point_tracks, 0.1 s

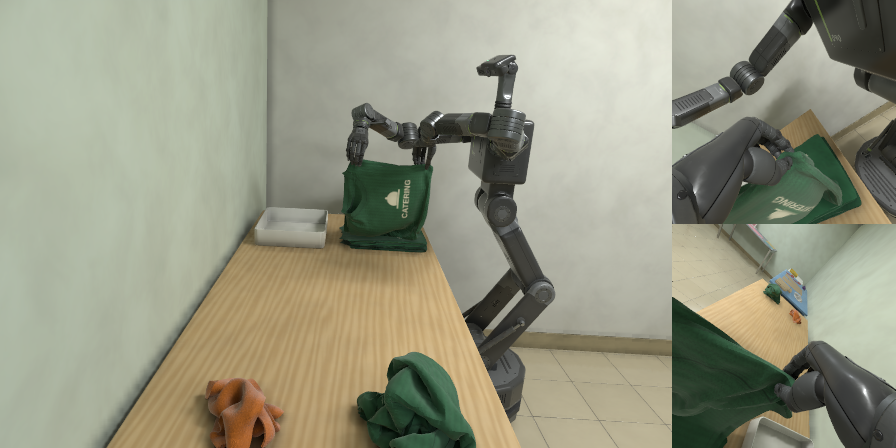R 92 -235 1937, -12 98 13, -7 13 -99, 3, tips 16 41 123, 16 60 126, 3 58 125, -13 53 122, -27 53 110. L 347 -220 1929, -4 89 45, -2 45 -89, 0, tips 16 -46 122, 25 -59 126, 4 -58 126, -13 -51 122, -27 -53 109. Base. Camera 678, 5 -96 -29
0: (362.9, 130.4, 1.921)
1: (358.9, 161.8, 1.948)
2: (358.7, 161.8, 1.926)
3: (0.016, 0.041, 0.123)
4: (0.016, 0.060, 0.126)
5: (0.003, 0.058, 0.125)
6: (-0.013, 0.053, 0.122)
7: (-0.027, 0.053, 0.110)
10: (429.5, 135.1, 1.875)
11: (425.9, 166.4, 1.920)
12: (425.1, 164.6, 1.938)
13: (0.016, -0.046, 0.122)
14: (0.025, -0.059, 0.126)
15: (0.004, -0.058, 0.126)
16: (-0.013, -0.051, 0.122)
17: (-0.027, -0.053, 0.109)
base: (0.000, 0.000, 0.000)

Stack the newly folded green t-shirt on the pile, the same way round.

0: (362.6, 135.5, 1.906)
1: (358.5, 167.0, 1.934)
2: (358.4, 167.2, 1.915)
3: (0.020, 0.074, 0.105)
4: (0.020, 0.036, 0.116)
5: (0.005, 0.048, 0.120)
6: (-0.013, 0.052, 0.121)
10: (429.7, 140.3, 1.865)
11: (426.3, 171.9, 1.907)
12: (425.5, 170.1, 1.925)
13: (0.021, -0.076, 0.104)
14: (0.019, -0.036, 0.116)
15: (0.005, -0.046, 0.120)
